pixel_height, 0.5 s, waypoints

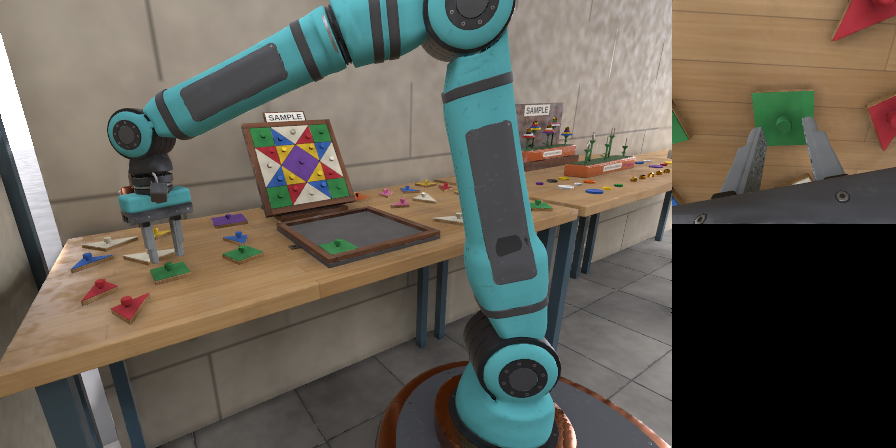R -337 239 632, 0 100 0, -70 0 -71, 36. Camera 286, -1 29 96, 100 4 0

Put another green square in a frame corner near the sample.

R168262025500500500500
